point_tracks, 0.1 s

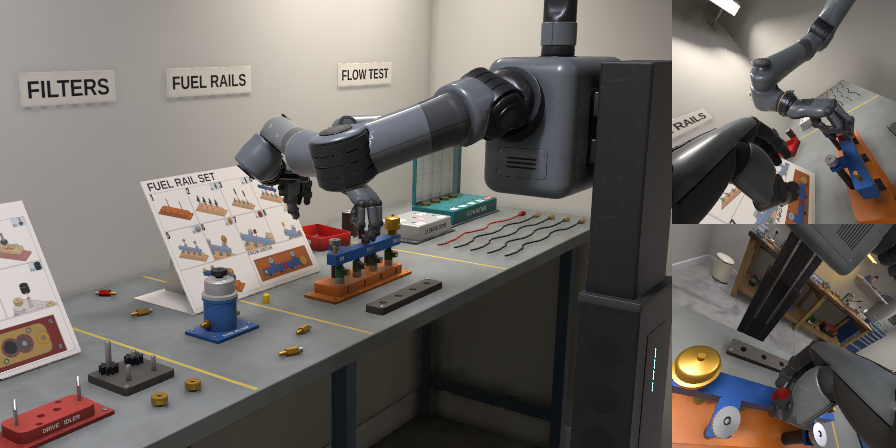R 69 23 1876, 0 98 21, 55 18 -82, 16, tips 17 30 123, 25 62 125, 6 63 124, -13 40 66. L -80 -40 1773, 14 78 61, -28 63 -73, 33, tips 17 -22 123, 26 -71 125, 6 -71 125, -13 -40 67. Base. Camera 544, 0 -98 -21
0: (365.7, 181.1, 1.851)
1: (360.6, 231.6, 1.890)
2: (369.7, 234.5, 1.861)
3: (0.017, 0.030, 0.123)
4: (0.025, 0.062, 0.125)
5: (0.006, 0.063, 0.124)
6: (-0.013, 0.040, 0.066)
10: (288.6, 158.7, 1.699)
11: (294.3, 212.1, 1.753)
12: (301.9, 197.2, 1.792)
13: (0.017, -0.022, 0.123)
14: (0.026, -0.071, 0.125)
15: (0.006, -0.071, 0.125)
16: (-0.013, -0.040, 0.067)
base: (0.000, 0.000, 0.000)

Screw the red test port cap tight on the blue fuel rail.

0: (365.4, 180.4, 1.849)
1: (359.3, 231.5, 1.883)
2: (370.4, 233.2, 1.866)
3: (0.017, 0.031, 0.123)
4: (0.024, 0.057, 0.125)
5: (0.006, 0.059, 0.124)
10: (288.7, 158.7, 1.699)
11: (294.4, 212.1, 1.753)
12: (302.1, 197.0, 1.792)
13: (0.017, -0.021, 0.124)
15: (0.006, -0.072, 0.124)
16: (-0.013, -0.040, 0.066)
